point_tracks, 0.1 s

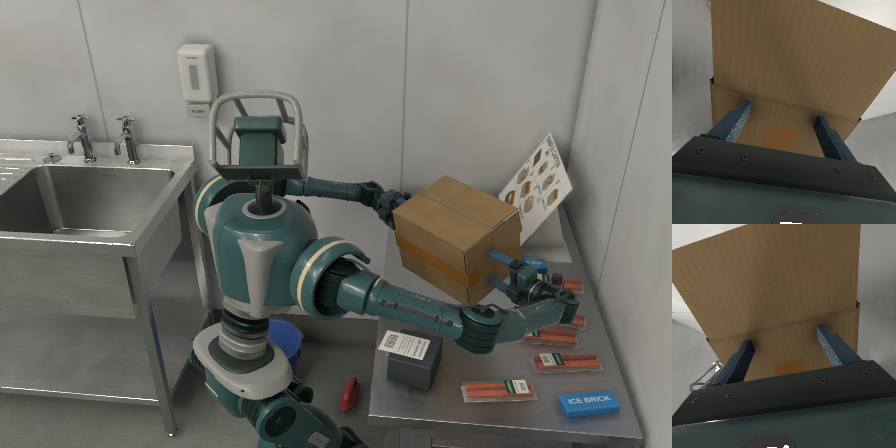R 400 111 1649, -61 -40 68, 19 76 62, 88. L 225 -2 1853, 57 43 -70, -17 -77 -61, 89. Base. Camera 1174, -2 -86 -52
0: (531.0, 288.9, 1.567)
1: (491.4, 251.1, 1.615)
2: (493.2, 281.5, 1.682)
10: (387.2, 205.3, 1.937)
11: (411.7, 207.5, 1.820)
12: (415.4, 236.9, 1.886)
base: (0.000, 0.000, 0.000)

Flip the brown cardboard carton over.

0: (530.3, 286.1, 1.571)
1: (485.4, 254.2, 1.615)
2: (495.7, 277.3, 1.690)
10: (389.0, 204.8, 1.932)
11: (408.3, 211.0, 1.810)
12: (420.1, 234.3, 1.884)
